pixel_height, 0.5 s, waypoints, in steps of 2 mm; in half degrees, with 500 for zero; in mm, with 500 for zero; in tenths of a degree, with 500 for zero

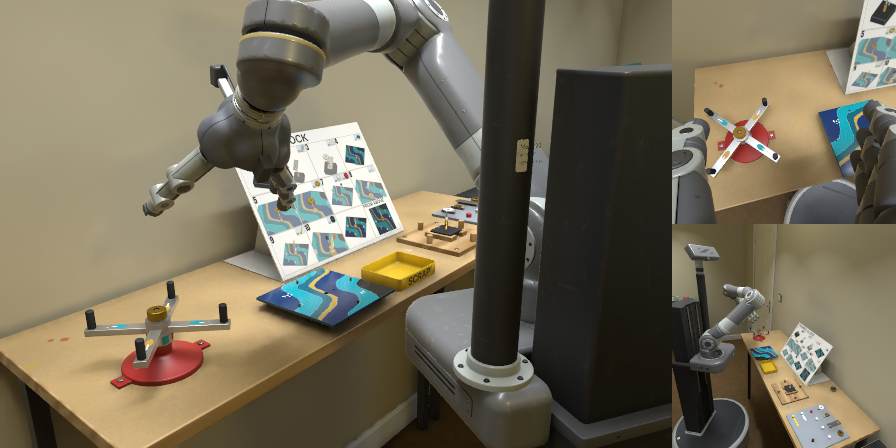R -164 194 781, -40 70 59, 83 0 56, 152, tips 0 -92 176, 30 90 178, 0 90 178, -30 90 178. Base. Camera 1315, -1 30 95, 100 2 0

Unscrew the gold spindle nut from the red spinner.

R220192561500500500500 B508500471
